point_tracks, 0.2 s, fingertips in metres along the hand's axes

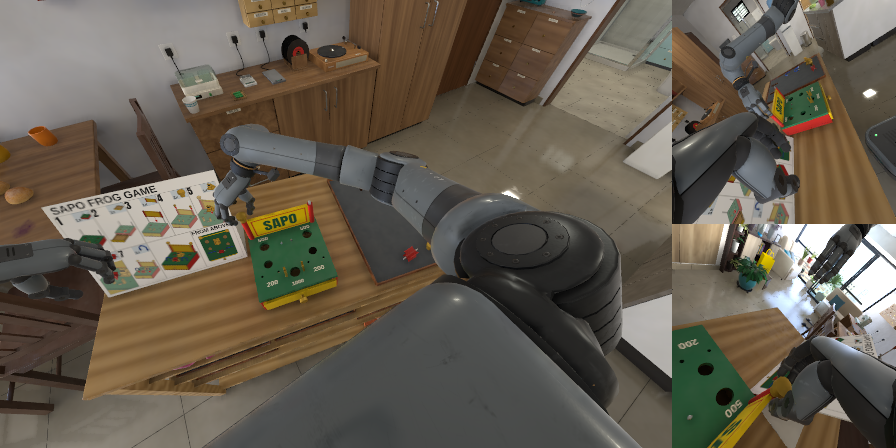R -271 -24 687, -1 57 82, -79 50 -36, 33, tips 16 22 124, 26 71 124, 6 71 125, -13 41 66. L -468 114 458, 1 60 80, -73 55 -40, 35, tips 17 -21 123, 26 -72 125, 6 -73 124, -15 -73 121. Base. Head -33 54. Camera 1596, 0 -59 -81
0: (224.8, 184.8, 0.589)
1: (248.6, 210.0, 0.697)
2: (231.4, 219.0, 0.678)
3 thumb: (0.016, 0.022, 0.124)
4 index: (0.026, 0.071, 0.124)
5 middle: (0.006, 0.071, 0.125)
6 ring: (-0.013, 0.041, 0.066)
10: (22.5, 251.5, 0.362)
11: (72.1, 292.7, 0.447)
12: (105.0, 273.8, 0.469)
13 thumb: (0.017, -0.021, 0.123)
14 index: (0.026, -0.072, 0.125)
15 middle: (0.006, -0.073, 0.124)
16 ring: (-0.015, -0.073, 0.121)
base: (0.000, 0.000, 0.000)
head: (-0.579, 0.945)

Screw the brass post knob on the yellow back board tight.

0: (224.0, 184.4, 0.587)
1: (246.0, 208.6, 0.698)
2: (232.3, 220.9, 0.671)
3 thumb: (0.016, 0.021, 0.124)
10: (22.0, 251.7, 0.362)
11: (71.8, 292.9, 0.447)
12: (104.6, 274.0, 0.469)
16 ring: (-0.015, -0.072, 0.121)
base: (0.000, 0.000, 0.001)
head: (-0.578, 0.945)
